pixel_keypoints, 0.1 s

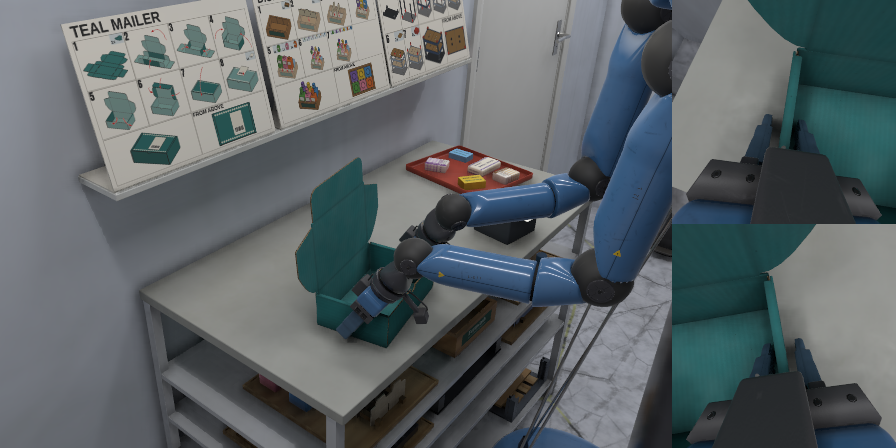R 146 104 1515, -44 57 69, 49 -49 72, 31. L 28 206 1327, -52 64 57, 49 -33 81, 34. Base. Camera 840, 0 -88 -48

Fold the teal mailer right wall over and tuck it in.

R587535508554585508564564510 L545614509518653510504673507 B500500500
